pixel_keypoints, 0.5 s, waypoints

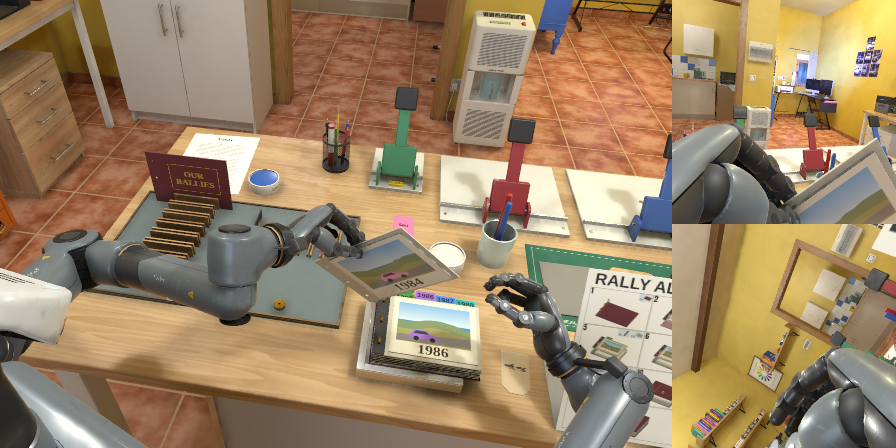R 259 110 828, -93 -37 -6, 26 -75 61, 13, tips 17 32 124, 25 62 124, 6 61 124, -13 40 67. L 34 38 837, 74 47 48, -17 83 -54, 0, tips 16 -39 123, 24 -54 125, 6 -55 124, -13 -42 57. Base. Camera 870, 3 -76 -65

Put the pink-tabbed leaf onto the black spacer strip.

R724639500657615498658586502t500498500i500500500m500500501r500500499 L479495482537555479538536483t505469485i498520491m500514492r500500500 B500500500
